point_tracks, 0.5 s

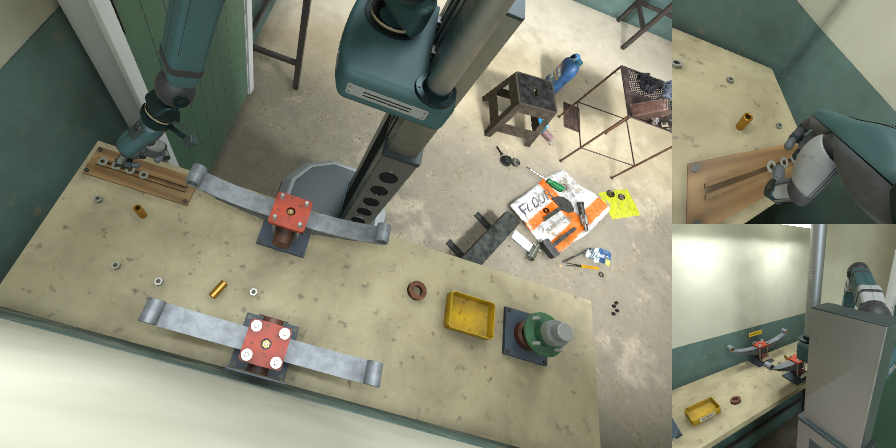R -452 -143 811, -20 36 91, -89 33 -33, 17, tips 17 25 106, 17 70 108, 6 43 74. Base. Camera 866, 21 -36 -91
0: (129.8, 133.3, 0.702)
1: (155.5, 161.4, 0.817)
2: (139.1, 165.5, 0.805)
3: (0.017, 0.025, 0.106)
4: (0.017, 0.070, 0.108)
5: (0.006, 0.043, 0.074)
base: (0.000, 0.000, 0.000)

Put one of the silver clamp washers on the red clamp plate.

0: (120.9, 138.5, 0.744)
1: (146.3, 164.7, 0.859)
2: (130.3, 168.1, 0.847)
5: (0.006, 0.044, 0.074)
